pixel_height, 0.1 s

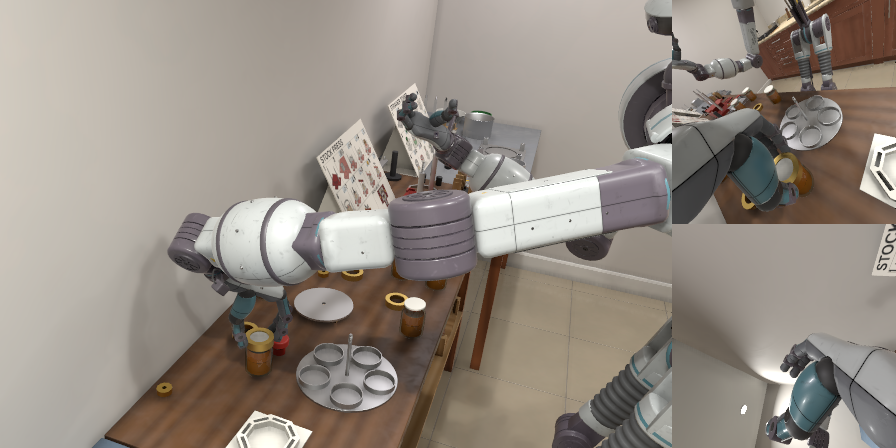R 269 404 1560, 5 -70 -71, -100 1 -8, 81, tips 21 7 153, 33 108 154, 9 108 155. L -98 757 1043, 0 100 1, -84 0 -54, 49, tips 21 -22 153, 34 -91 155, 9 -91 154. Base. Camera 862, 3 43 90, 100 -7 0

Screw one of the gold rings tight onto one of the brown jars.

R431103458500500500501t500499500i500501500 L259339093499500500485t503464491i498518496m500517495 B500500500
